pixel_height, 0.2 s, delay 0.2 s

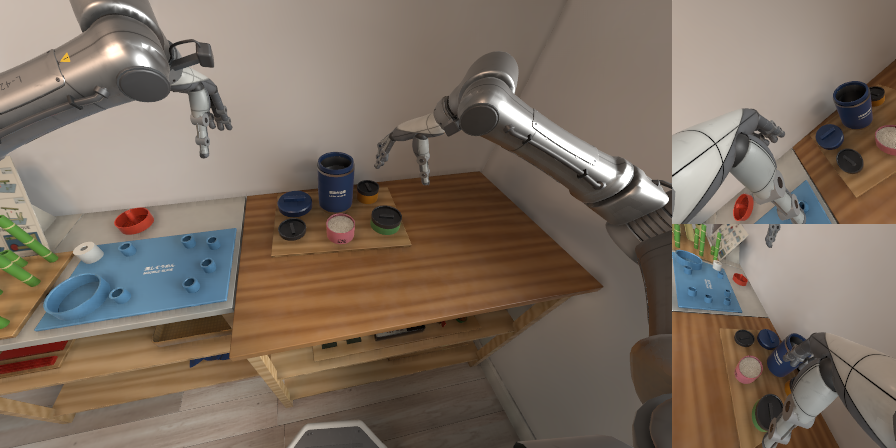R 158 326 504, 0 100 1, -75 0 66, 104, tips 9 -10 133, 25 112 135, 6 113 135, -11 113 131. L -248 234 490, 0 100 0, 6 0 -100, 104, tips 9 10 133, 25 -112 135, 6 -113 135, -11 -113 131. Base. Camera 632, 0 71 71, 100 -1 0

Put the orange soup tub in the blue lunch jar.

R402171303500500501500t500500500i500500500m500500500r500500500 L220135397500500501500 B547422535
